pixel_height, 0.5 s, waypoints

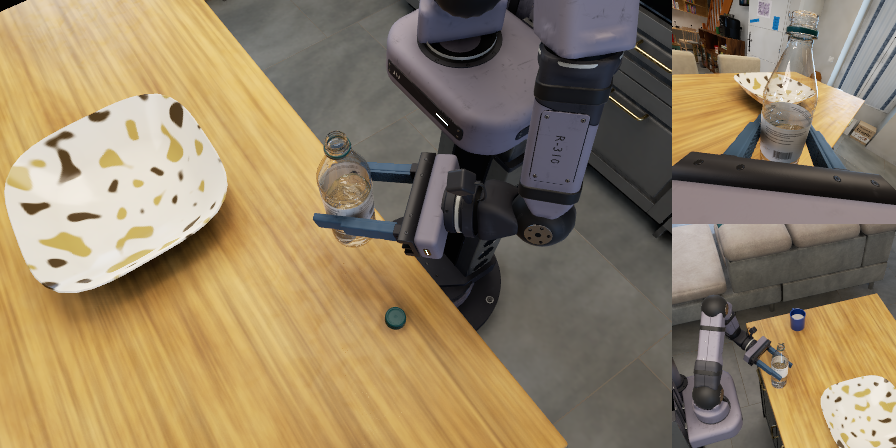R -49 581 361, -91 27 31, 30 -8 95, 69. Camera 706, -7 88 48, 100 8 0

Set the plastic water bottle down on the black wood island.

R332193100492507505490
